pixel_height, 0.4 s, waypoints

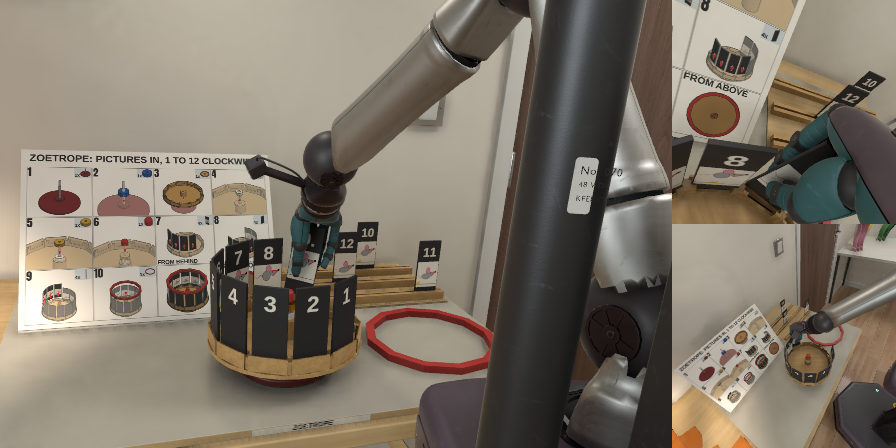R -38 327 930, -13 99 4, 0 -4 100, 0, tips 15 38 124, 21 54 126, 5 53 125, -13 50 122, -28 50 109. Base. Camera 460, 2 26 97, 100 -8 0

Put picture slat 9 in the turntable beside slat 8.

R300269126500504499499t501507498i500495498m500500500r501498499l500500500
